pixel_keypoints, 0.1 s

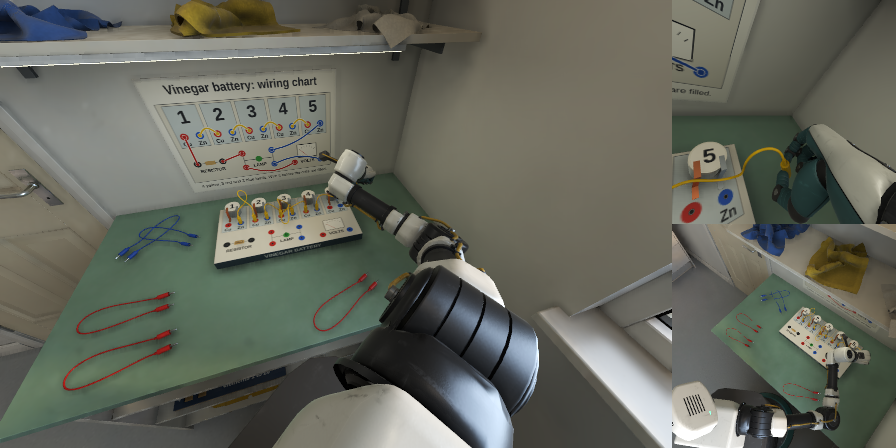R 76 -139 841, -3 54 84, 51 -72 48, 1, tips 18 34 106, 19 57 108, 6 45 63, -10 42 56, -22 42 51. Base. Head -50 45. Camera 1483, 1 -70 -72

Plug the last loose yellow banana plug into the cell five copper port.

R514414491506445503508444496t500508497i501491495m500500500r500500500l500500500 B500500500
